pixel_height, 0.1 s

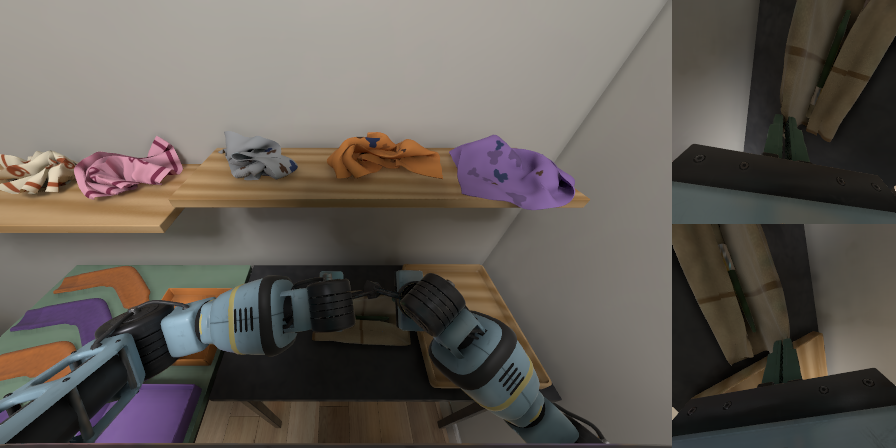R 149 498 288, 1 84 54, 2 -54 84, 1. L -11 504 289, -2 84 54, 0 54 -84, 6. Base. Head 0 42. Camera 621, 0 67 74, 100 0 0

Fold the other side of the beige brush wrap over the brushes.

R397301122504499500502 L330302115505500500499 B500500500
